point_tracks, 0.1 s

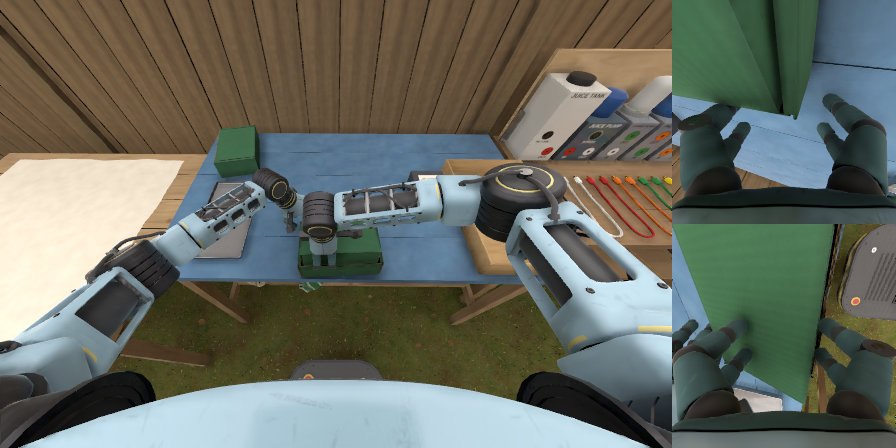R -31 69 622, 0 39 92, 4 92 -39, 71, tips 19 -45 127, 19 43 128, -19 43 128, -19 -45 127. L -95 -21 747, 30 34 89, -95 14 26, 80, tips 19 48 131, 19 -48 131, -19 -48 131, -19 48 131. Base. Head 0 54. Camera 1447, 0 -58 -81
0: (321.8, 232.6, 0.512)
1: (323.7, 232.5, 0.640)
2: (324.3, 264.1, 0.604)
3: (0.019, -0.045, 0.127)
4: (0.019, 0.043, 0.128)
5: (-0.019, 0.043, 0.128)
6: (-0.019, -0.045, 0.127)
10: (289.2, 201.3, 0.640)
11: (292.9, 218.9, 0.760)
12: (320.6, 214.4, 0.733)
13: (0.019, 0.048, 0.131)
14: (0.019, -0.048, 0.131)
15: (-0.019, -0.048, 0.131)
16: (-0.019, 0.048, 0.131)
base: (0.000, 0.000, 0.000)
head: (0.001, 0.948)

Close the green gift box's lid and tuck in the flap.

0: (322.2, 230.6, 0.522)
1: (323.9, 238.7, 0.647)
2: (324.3, 266.9, 0.601)
3: (0.019, -0.042, 0.127)
4: (0.019, 0.040, 0.128)
5: (-0.019, 0.039, 0.127)
6: (-0.019, -0.042, 0.127)
10: (289.3, 201.4, 0.640)
11: (293.0, 218.9, 0.760)
12: (320.5, 214.5, 0.734)
14: (0.019, -0.047, 0.131)
head: (0.002, 0.947)
